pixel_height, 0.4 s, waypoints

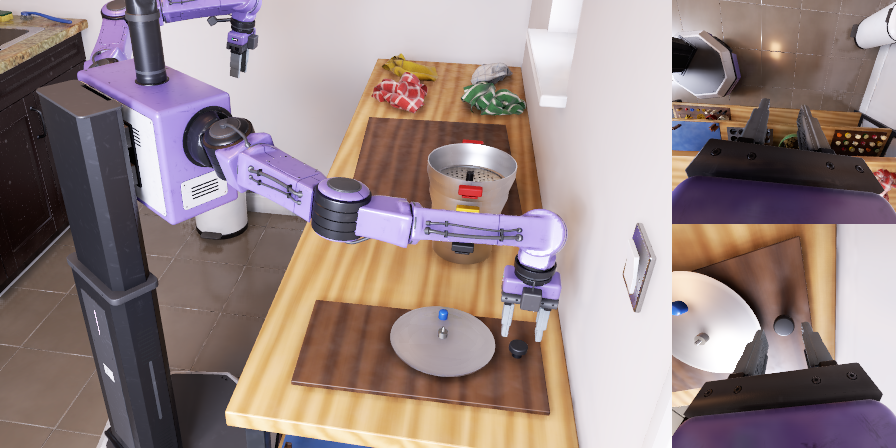R 342 799 944, -1 100 0, 98 1 -22, 48. L -285 638 1916, -16 98 6, 29 -1 96, 40. Base. Camera 871, 0 52 85, 100 0 0

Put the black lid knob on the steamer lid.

R518347028500500499500 L237069233 B500500500
